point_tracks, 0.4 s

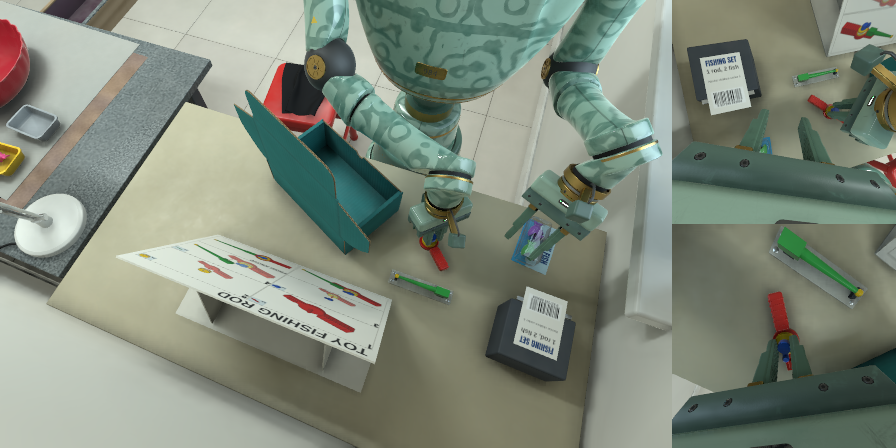R 209 28 812, 9 52 85, -93 36 -12, 17. L 336 32 672, -33 67 67, -67 -66 34, 42. Base. Camera 1581, -4 -40 -92
0: (440.6, 204.7, 0.709)
1: (439.9, 232.7, 0.814)
2: (424.5, 238.9, 0.809)
10: (573.8, 192.1, 0.593)
11: (509.1, 229.3, 0.683)
12: (538.4, 252.9, 0.662)
base: (0.000, 0.000, 0.000)

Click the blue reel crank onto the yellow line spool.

0: (440.0, 203.2, 0.709)
1: (435.8, 232.9, 0.812)
2: (427.5, 236.3, 0.810)
10: (573.7, 191.4, 0.593)
11: (509.0, 228.8, 0.683)
12: (538.3, 252.3, 0.662)
